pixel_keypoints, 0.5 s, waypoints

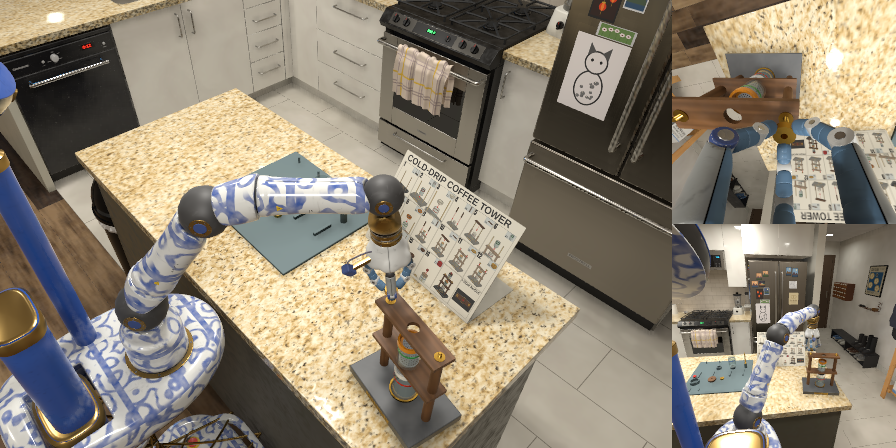R 114 132 1107, 12 73 68, -1 -68 73, 22, tips 0 -18 146, 16 9 147, -17 10 146. Base. Camera 1163, 0 -73 -68

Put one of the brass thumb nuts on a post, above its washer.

R550536504553604509553589499t500508496i490495495m510494495 B500500500
